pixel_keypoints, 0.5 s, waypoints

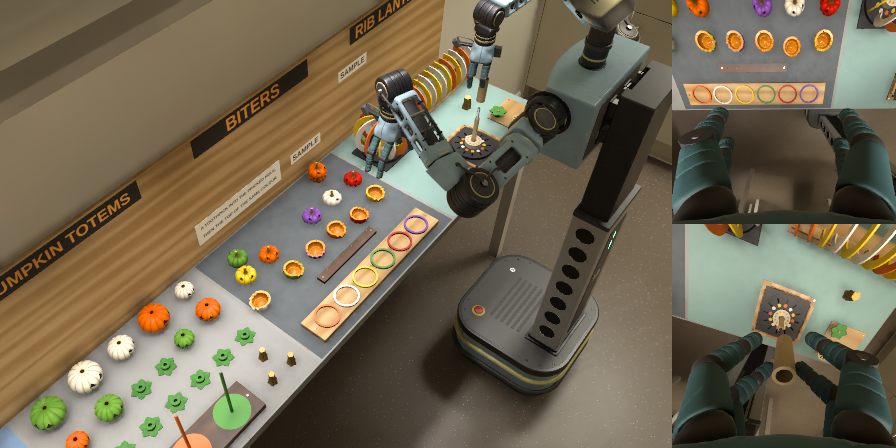R 429 -438 2031, 2 66 75, 33 -71 62, 44, tips 19 -30 131, 19 30 131, -19 19 130, -19 -18 130. L 137 -172 1713, 2 66 75, 64 -58 49, 112, tips 19 66 131, 19 -66 131, -19 -66 131, -19 66 131. Base. Camera 1514, -2 -66 -75

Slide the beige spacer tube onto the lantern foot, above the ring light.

R645241504637302502641281505t500500500i500500501m500485494r500515494 L555344500 B500500500
